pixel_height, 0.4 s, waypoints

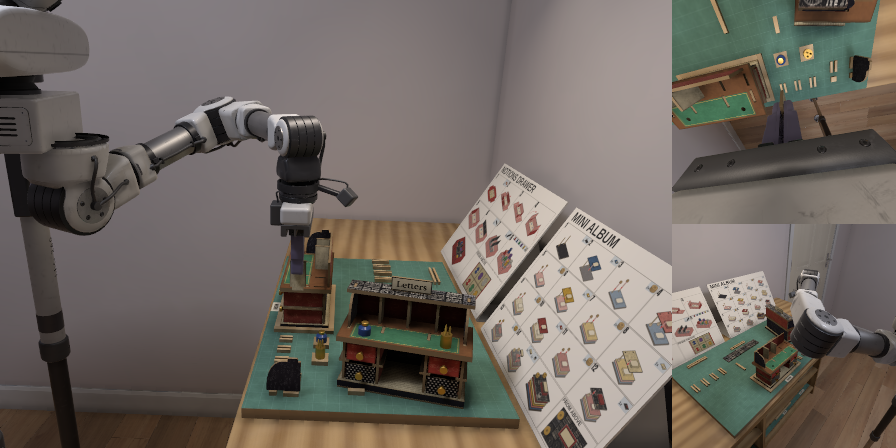R -55 336 848, 0 100 3, -1 3 -100, 3. Base. Camera 506, 1 29 96, 100 -3 0

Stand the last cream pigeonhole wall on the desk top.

R316232205507501502497
